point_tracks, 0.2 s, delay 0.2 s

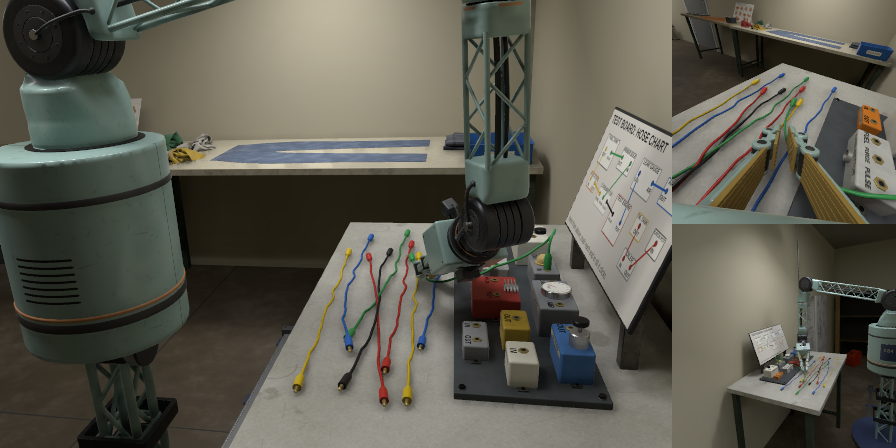R 193 97 1214, -17 30 94, 97 -12 21, 14. Base. Camera 501, -5 -95 -31
0: (446.8, 255.1, 1.101)
1: (419.3, 270.3, 1.210)
2: (434.4, 268.1, 1.218)
base: (0.000, 0.000, 0.000)

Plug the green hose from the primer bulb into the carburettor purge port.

0: (446.7, 258.2, 1.103)
1: (419.4, 273.6, 1.212)
2: (434.5, 271.4, 1.219)
